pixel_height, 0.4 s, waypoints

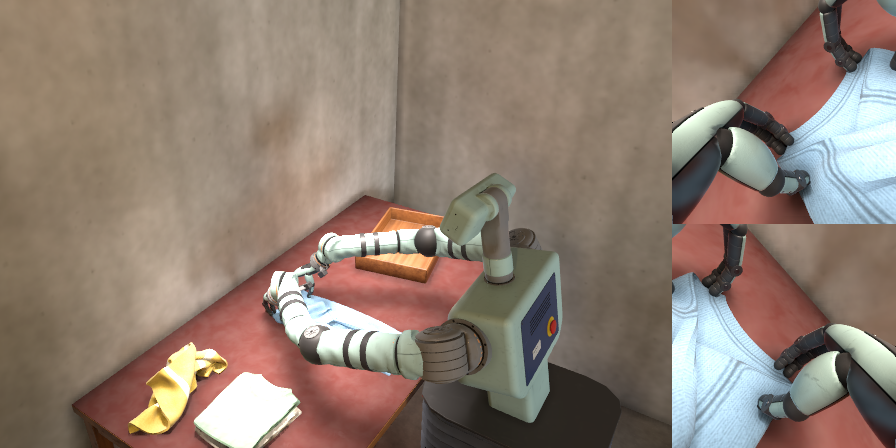R -128 1136 1546, -4 99 -11, -92 0 39, 30, tips 13 18 104, 18 60 105, 3 62 105. L -200 1136 1441, 9 99 8, 68 0 -73, 29, tips 12 -18 105, 18 -61 105, 4 -60 105. Base. Camera 1151, -1 50 87, 100 2 0

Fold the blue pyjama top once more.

R303294012500500500488t500505500i500495500m500493500 L278315012500500500488t500491499i499507500m500506500 B500500500
